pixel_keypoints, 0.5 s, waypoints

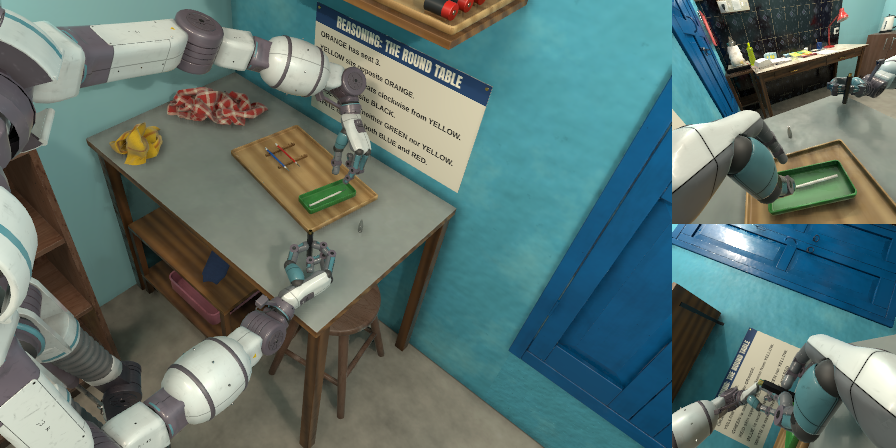R -62 46 1345, -4 -87 49, 100 0 8, 0, tips 24 42 134, 27 68 136, 8 56 79. L 17 -147 1559, -35 80 48, -66 -58 48, 12, tips 21 -36 154, 23 -83 156, 9 -54 93. Base. Camera 1110, 8 -69 -72

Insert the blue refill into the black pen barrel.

R475593500t501510496i502489492m500500500 L520368500493409511517437489t501548498i499454497m500500500 B500500500
